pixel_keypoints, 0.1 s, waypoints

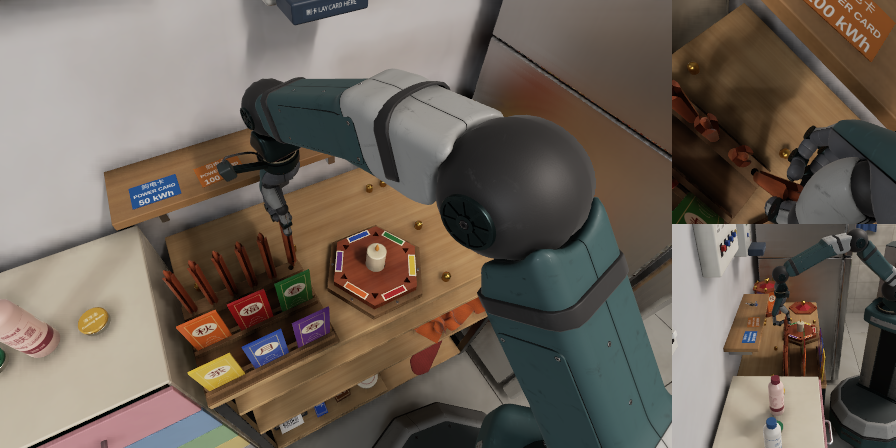R -86 11 683, 27 91 31, -34 -21 91, 6, tips 17 48 121, 23 70 97, 4 69 103. Base. Camera 730, -1 -60 -80

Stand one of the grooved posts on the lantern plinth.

R475369478489474481487470474t502512494i500497501m500500500 B500500500
